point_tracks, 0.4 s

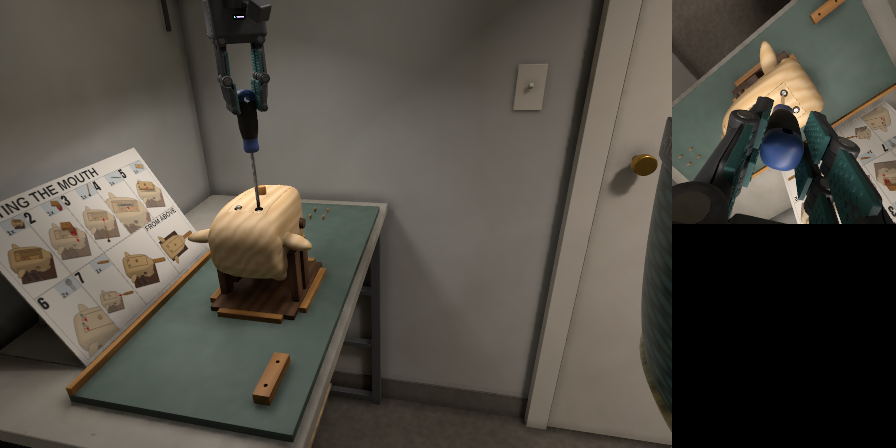R -143 -198 689, 5 90 42, -92 21 -34, 31. Base. Camera 1329, -4 -91 -42
0: (233.8, 14.5, 0.638)
1: (260.4, 96.5, 0.698)
2: (228.7, 100.0, 0.681)
base: (0.000, 0.000, 0.000)

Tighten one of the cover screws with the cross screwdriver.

0: (235.9, 15.0, 0.642)
1: (249.8, 97.3, 0.701)
2: (243.3, 99.3, 0.684)
